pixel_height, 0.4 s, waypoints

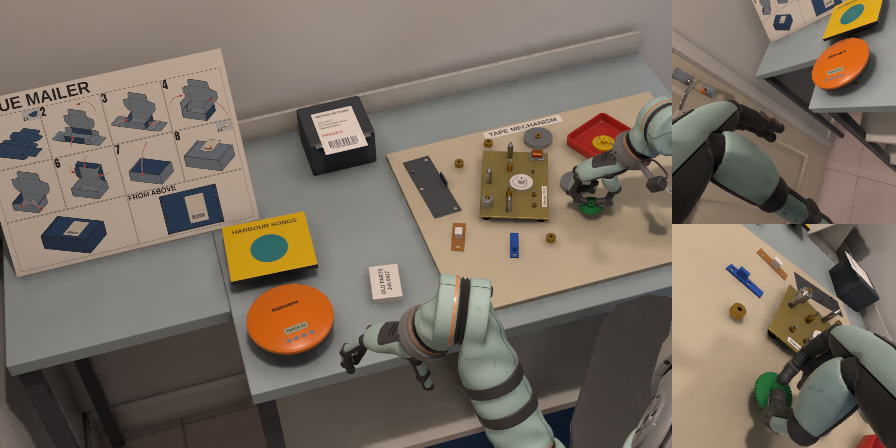R 325 1188 1174, 0 100 0, -95 1 31, 2, tips 15 27 90, 15 47 92, 5 37 57. L -16 1028 740, 0 100 0, 92 0 -40, 81, tips 13 10 103, 18 -89 104, 3 -89 105. Base. Camera 1222, -6 71 70, 100 8 0

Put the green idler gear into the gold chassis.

R564175062500522500498t501509496i502491495m500501497 L389372194500500500500 B500500500
